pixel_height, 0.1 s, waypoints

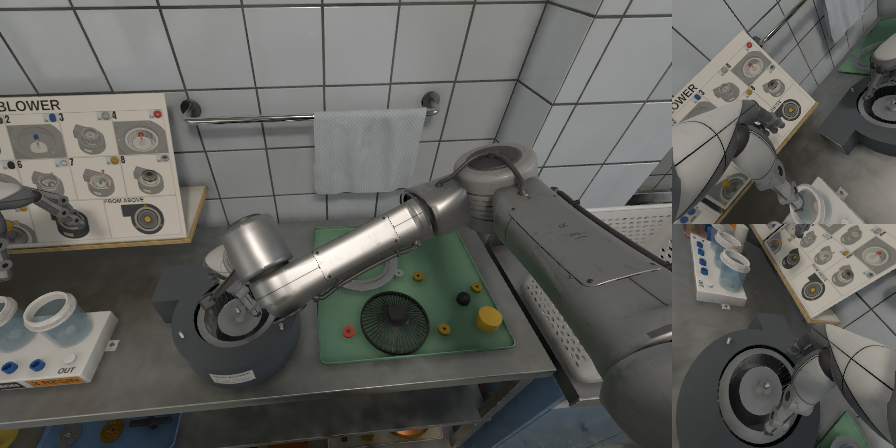R -200 524 352, 0 100 0, -75 0 66, 72, tips 9 -10 133, 16 111 135, 7 47 84, -11 43 71. L -478 384 353, 0 100 1, -26 0 -97, 104, tips 9 10 133, 25 -112 135, 6 -113 135, -11 -113 131. Base. Camera 662, 0 69 73, 100 0 0

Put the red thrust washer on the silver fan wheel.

R232294138500501500498t500504501i500498501m500501496r500500500 L044245278 B501499500
